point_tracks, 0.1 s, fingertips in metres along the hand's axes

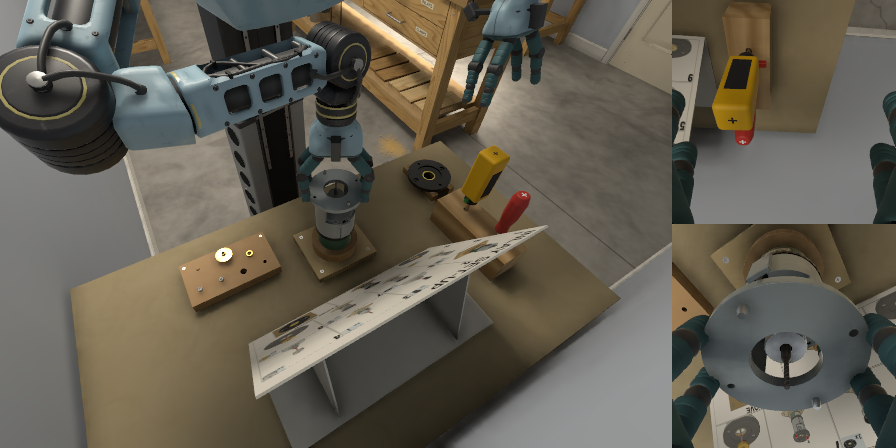R -1 -63 589, -1 71 71, 100 1 1, 82, tips 19 -47 131, 19 52 132, -19 50 131, -19 -49 132. L 294 -244 592, 15 78 61, 83 -43 35, 112, tips 19 66 131, 19 -66 131, -19 -66 131, -19 66 131. Base. Camera 1442, 2 -60 -80
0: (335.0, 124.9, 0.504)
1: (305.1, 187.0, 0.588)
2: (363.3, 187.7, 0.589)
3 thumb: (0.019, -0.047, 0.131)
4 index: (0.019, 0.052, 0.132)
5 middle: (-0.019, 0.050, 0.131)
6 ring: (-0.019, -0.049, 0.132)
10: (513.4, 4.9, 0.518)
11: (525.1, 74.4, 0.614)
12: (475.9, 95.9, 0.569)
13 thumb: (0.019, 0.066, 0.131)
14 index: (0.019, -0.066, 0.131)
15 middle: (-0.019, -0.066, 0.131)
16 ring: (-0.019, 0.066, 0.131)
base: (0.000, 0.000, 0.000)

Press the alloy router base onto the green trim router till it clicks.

0: (335.1, 124.1, 0.502)
1: (309.3, 186.5, 0.587)
2: (359.1, 187.0, 0.588)
3 thumb: (0.017, -0.013, 0.126)
4 index: (0.022, -0.001, 0.121)
5 middle: (-0.016, -0.003, 0.119)
6 ring: (-0.016, 0.002, 0.120)
10: (514.2, 5.4, 0.518)
11: (525.7, 74.8, 0.614)
12: (476.4, 96.4, 0.568)
